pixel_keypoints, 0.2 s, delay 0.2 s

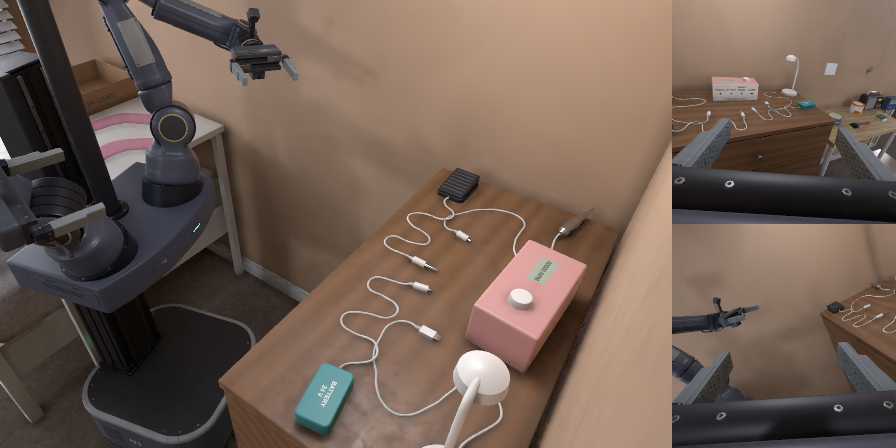R -384 -60 701, 69 -40 61, 66 70 -29, 110. L -151 -335 1088, 42 65 -63, -90 21 -38, 110. Base. Camera 675, 1 -78 -63

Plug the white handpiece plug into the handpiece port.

R152486500220396500266484500 L419246500408285500462277501 B596504459
